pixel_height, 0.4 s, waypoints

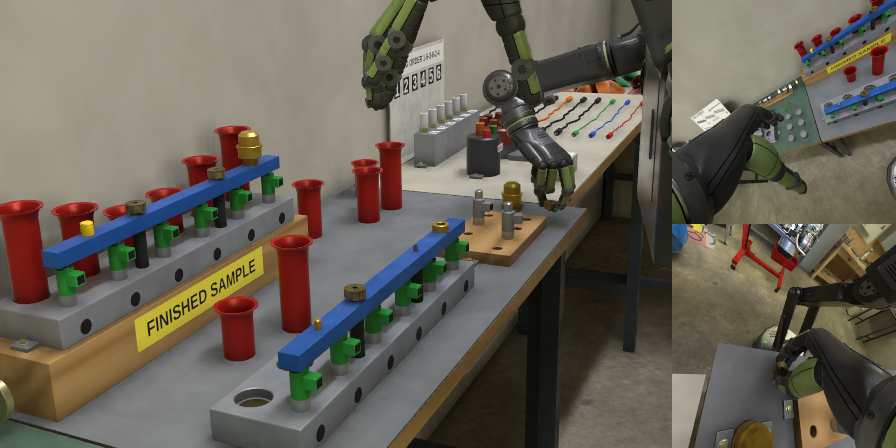R 371 482 1590, 0 100 0, 60 0 -80, 18, tips 15 31 124, 24 64 125, 6 64 125, -10 41 61, -21 39 55. L 90 123 718, 0 100 0, 97 0 -24, 96, tips 15 12 123, 21 -106 124, 4 -106 125, -13 -107 122, -28 -104 102. Base. Camera 519, -1 30 95, 100 4 0

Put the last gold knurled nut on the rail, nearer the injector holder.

R536175102500500499486t501512496i499495498m500495498r500500497l500501498 L455089396500500500500 B500500500
